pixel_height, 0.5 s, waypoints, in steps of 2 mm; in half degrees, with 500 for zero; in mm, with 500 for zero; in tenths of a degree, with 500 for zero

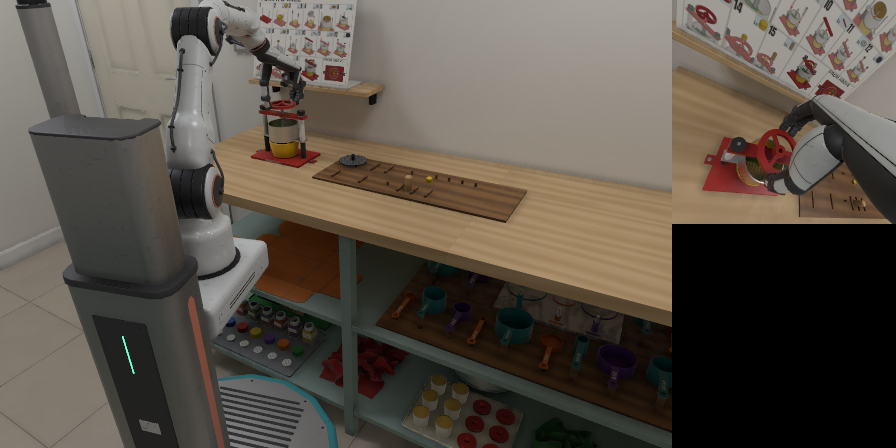R -198 435 1687, -1 100 -1, 74 1 67, 88, tips 21 11 177, 34 121 178, 9 121 178, -14 62 80, -31 59 72. Base. Camera 1495, -1 48 88, 100 3 0

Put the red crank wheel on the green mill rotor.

R281104524501501499485t501516500i500491500m500492499r500500500l501499500 B500500500
